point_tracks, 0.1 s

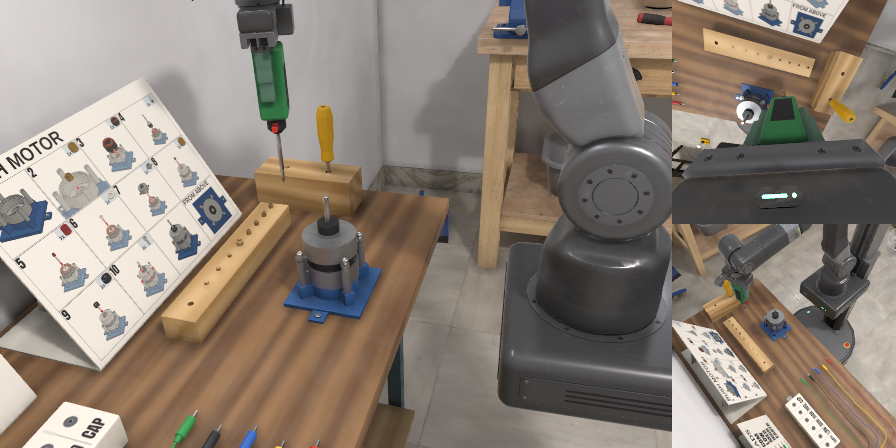R -98 -201 901, 7 85 52, 1 -52 85, 42. Camera 579, -7 -85 -52
0: (257.4, 1.5, 0.839)
1: (266.3, 93.5, 0.875)
2: (270.5, 79.4, 0.928)

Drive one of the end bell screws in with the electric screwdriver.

0: (274.2, 2.4, 0.800)
1: (285.5, 97.2, 0.840)
2: (284.5, 85.2, 0.884)
